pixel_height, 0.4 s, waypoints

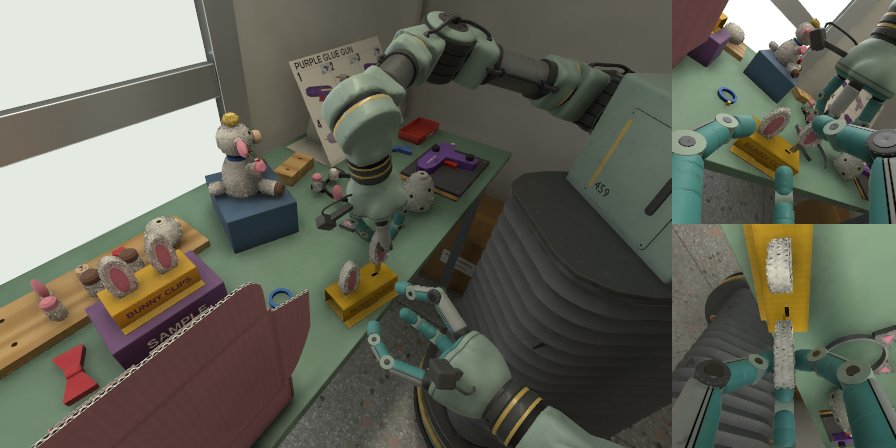R 91 390 408, 24 96 11, -7 -10 99, 13, tips 0 -14 146, 14 8 146, -12 7 146. L 92 384 256, -58 14 80, 17 -94 29, 56, tips 0 36 147, 31 -18 147, -31 -18 146. Base. Camera 516, 1 66 75, 100 -2 0

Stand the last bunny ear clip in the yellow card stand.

R383240119501500507487t500504498i495495497m504498498 L396311132500500500501t500500500i500500500m500500500 B500500500
